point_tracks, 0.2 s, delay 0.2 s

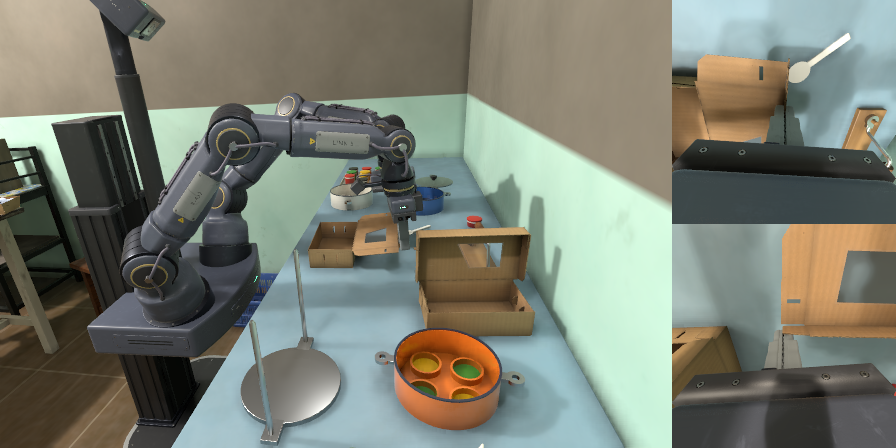R 152 44 861, 15 92 36, 2 -37 93, 0. L 164 -27 1039, 16 92 36, 98 -10 -18, 1. Base. Camera 457, -6 -92 -38
0: (398.4, 191.5, 0.817)
1: (404.2, 244.5, 0.851)
2: (402.8, 240.7, 0.870)
10: (391.3, 169.7, 0.996)
11: (400.0, 212.5, 1.037)
12: (392.2, 213.3, 1.041)
base: (0.000, 0.000, 0.000)

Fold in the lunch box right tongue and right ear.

0: (397.9, 190.8, 0.821)
1: (405.6, 244.2, 0.851)
2: (400.9, 239.5, 0.877)
10: (391.4, 169.8, 0.996)
11: (400.0, 212.7, 1.037)
12: (392.5, 213.5, 1.041)
